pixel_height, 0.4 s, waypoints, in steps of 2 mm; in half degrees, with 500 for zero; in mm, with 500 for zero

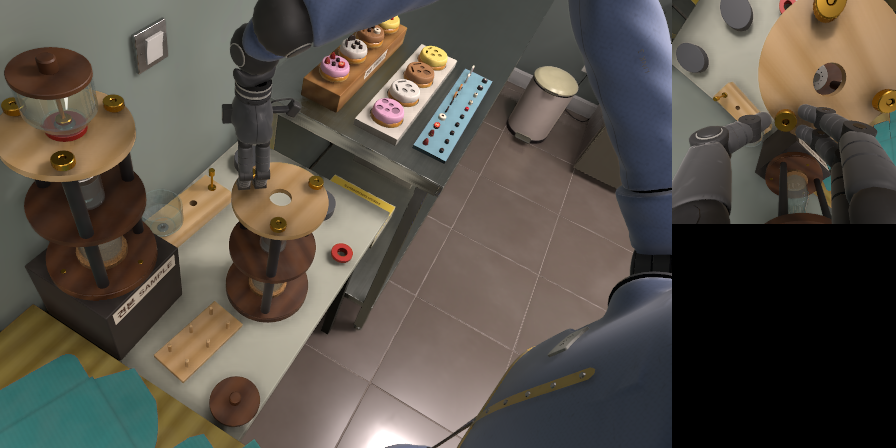R -38 721 691, 0 100 0, 26 0 -97, 33, tips 0 -29 177, 15 27 178, -15 27 179. Camera 1816, 14 77 62, 98 -18 0

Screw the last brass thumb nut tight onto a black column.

R246168548501407500501t500500500i500501500m500500500
